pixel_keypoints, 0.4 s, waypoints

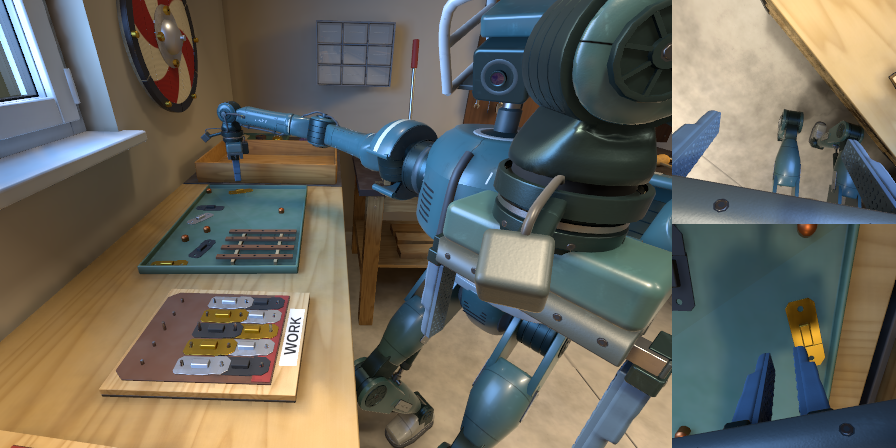R -335 -164 1125, -2 89 45, -30 -44 85, 19. L 120 107 244, -2 89 46, -58 -39 72, 110. Base. Camera 455, 2 -89 -46

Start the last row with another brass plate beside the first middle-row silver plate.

R399384531404438530402432529 L713501500 B500500500
